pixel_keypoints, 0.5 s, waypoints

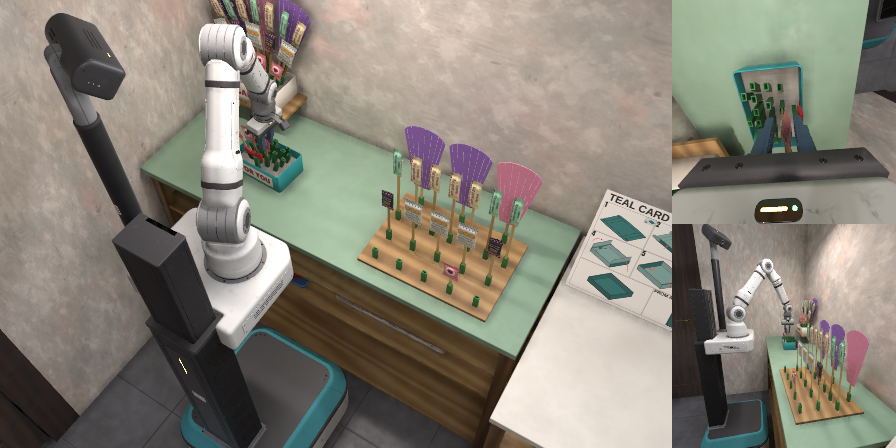R -218 -253 2017, -4 56 83, -61 64 -47, 27. Base. Camera 1566, -5 -62 -78

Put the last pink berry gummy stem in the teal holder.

R428322480435358481425371481 B500500500
